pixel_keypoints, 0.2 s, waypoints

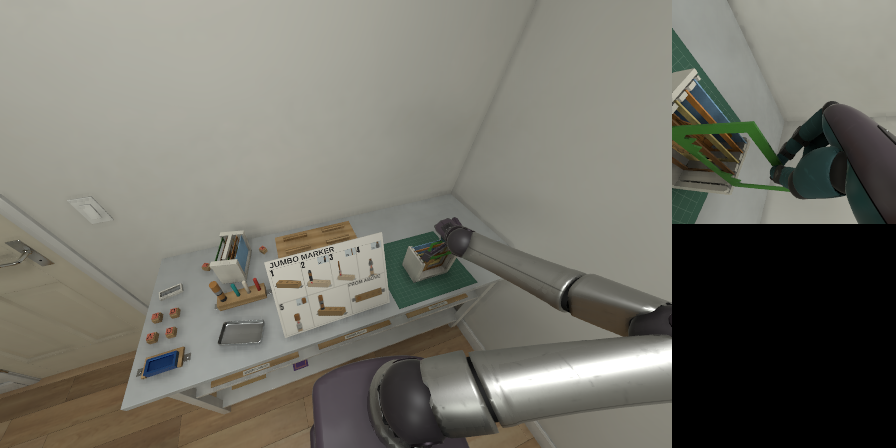R 409 56 814, 56 41 72, -26 -75 61, 0, tips 15 42 125, 16 55 125, 7 44 67, -10 41 60, -21 39 56. Base. Camera 858, 0 -71 -70

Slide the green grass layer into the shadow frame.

R603504504611527503608520503t501506498i501495498m500500500r500500500l501500500 B500500500
